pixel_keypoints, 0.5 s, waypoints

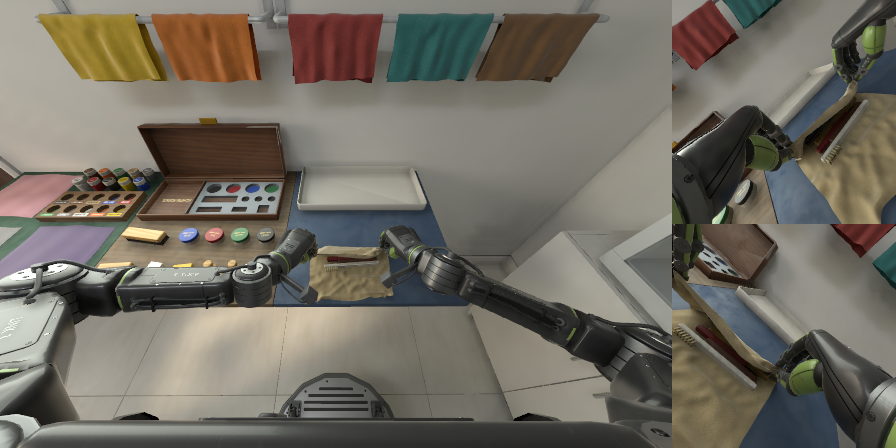R 143 71 645, -11 34 93, -28 -91 30, 0, tips 16 44 122, 21 57 125, 4 55 124, -13 52 122, -28 54 109. L -65 75 612, 18 28 94, -37 91 -20, 0, tips 15 -39 125, 21 -49 125, 4 -46 125, -13 -47 122, -28 -48 109. Base. Head 0 49. Camera 1404, 0 -66 -75

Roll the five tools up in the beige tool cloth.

R566537509550552512547542509t501512495i499489496m501498498r500500500l500500500 L460552520474563517477553516t502479492i498513495m501504498r500499500l500499500
